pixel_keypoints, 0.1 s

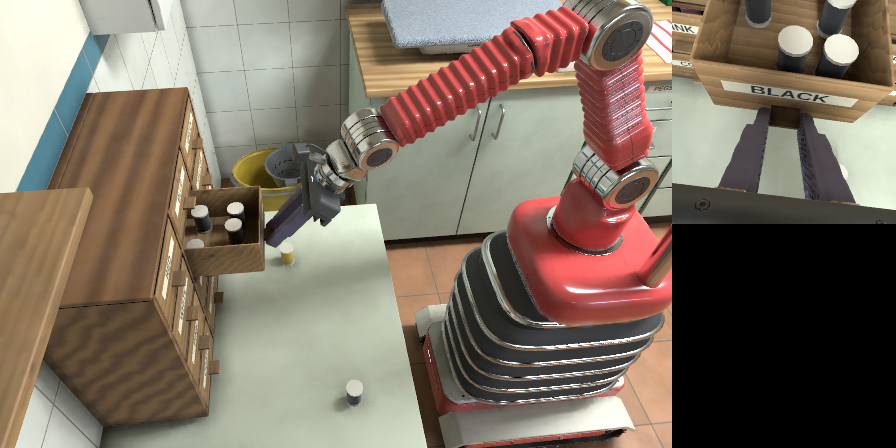R -118 17 978, -63 57 53, -9 -73 68, 28. Camera 963, -1 -67 -74

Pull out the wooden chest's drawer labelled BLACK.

R476456499439531493438493505
